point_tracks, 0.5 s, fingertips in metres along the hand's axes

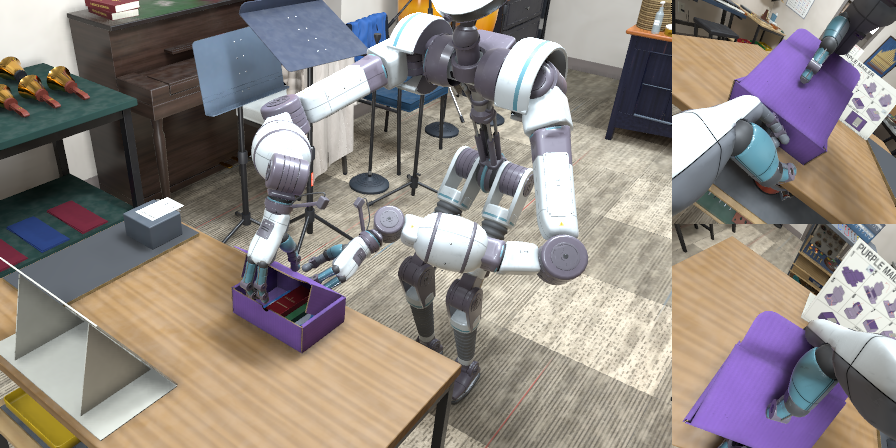R -133 129 1516, 14 73 66, -64 58 -50, 90, tips 21 3 153, 30 113 155, 6 114 154. L -73 133 1696, -88 34 32, 5 -62 79, 38, tips 21 -27 153, 29 -84 154, 6 -88 154. Base. Camera 1841, 2 -85 -52
0: (266.2, 241.5, 1.437)
1: (293.5, 264.2, 1.544)
2: (260.5, 293.9, 1.489)
3 thumb: (0.021, 0.003, 0.153)
4 index: (0.030, 0.113, 0.155)
5 middle: (0.006, 0.114, 0.154)
10: (347.9, 259.5, 1.657)
11: (307.5, 266.8, 1.719)
12: (305.5, 282.2, 1.673)
13 thumb: (0.021, -0.027, 0.153)
14 index: (0.029, -0.084, 0.154)
15 middle: (0.006, -0.088, 0.154)
base: (0.000, 0.000, 0.000)

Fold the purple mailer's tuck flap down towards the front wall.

0: (272.3, 241.6, 1.454)
1: (298.2, 264.3, 1.562)
2: (266.2, 293.4, 1.505)
3 thumb: (0.022, 0.003, 0.153)
4 index: (0.030, 0.112, 0.155)
10: (347.4, 259.9, 1.656)
11: (307.0, 266.6, 1.719)
12: (304.8, 283.1, 1.670)
13 thumb: (0.022, -0.027, 0.153)
14 index: (0.031, -0.094, 0.155)
15 middle: (0.006, -0.089, 0.155)
